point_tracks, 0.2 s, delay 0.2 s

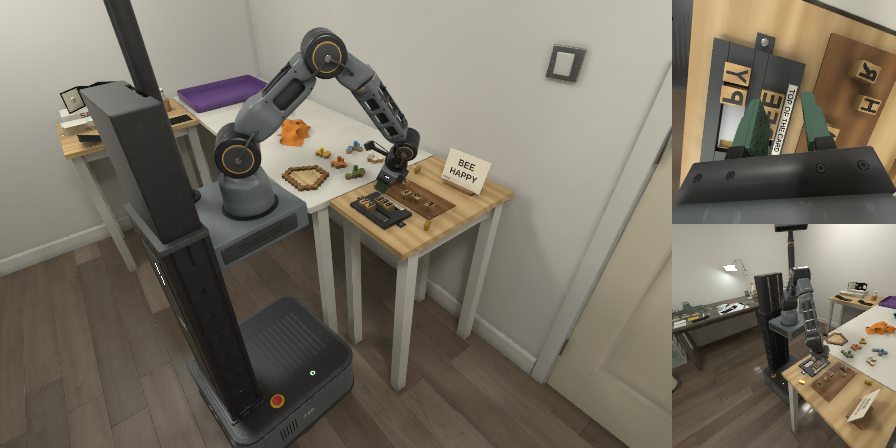R 154 -129 1208, -23 50 84, 49 -69 54, 36. Base. Camera 702, -5 -80 -59
0: (396.5, 159.1, 1.108)
1: (379.1, 188.4, 1.193)
2: (386.3, 177.6, 1.223)
base: (0.000, 0.000, 0.000)

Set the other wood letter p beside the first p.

0: (413.9, 152.4, 1.134)
1: (409.5, 189.4, 1.196)
2: (405.1, 178.9, 1.236)
